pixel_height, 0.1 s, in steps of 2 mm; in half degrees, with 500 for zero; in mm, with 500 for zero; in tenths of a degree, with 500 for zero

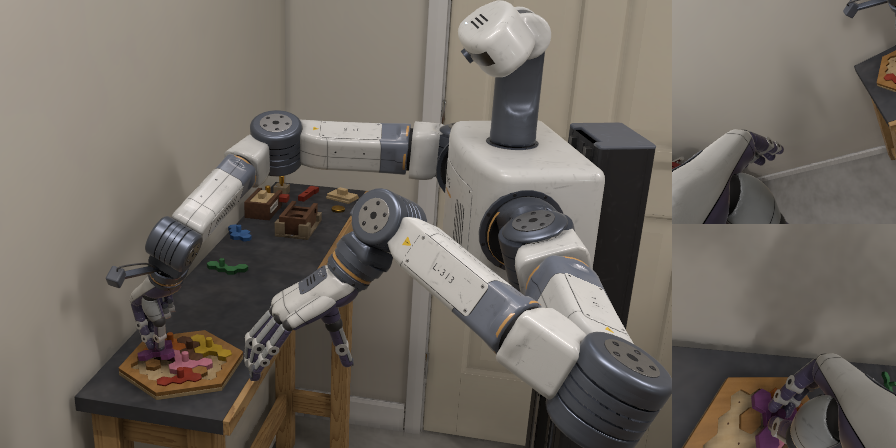R -301 768 1332, 14 99 -8, -65 16 74, 3, tips 16 36 124, 24 53 126, 6 56 126, -10 41 60, -21 40 54. L -34 582 967, 0 100 0, 99 0 11, 96, tips 15 12 123, 21 -106 124, 4 -106 125, -13 -107 122, -28 -104 102. Base. Camera 1672, 1 38 93, 100 -2 0

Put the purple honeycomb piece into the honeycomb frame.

R154341451501500503497t500506499i499497499m500496498r500500500l501500501 L301359545 B500500500
